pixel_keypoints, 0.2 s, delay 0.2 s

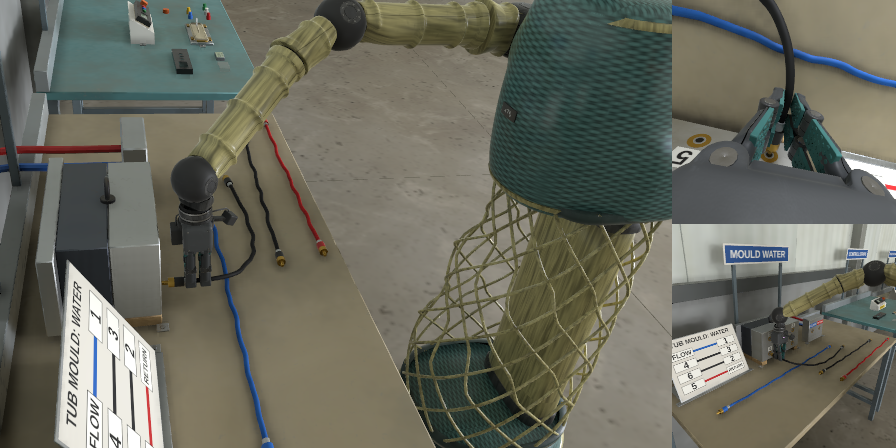R -286 107 1338, -9 83 56, 28 56 -78, 12. Camera 925, 12 -83 -54

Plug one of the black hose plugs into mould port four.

R356506498358572495359581502
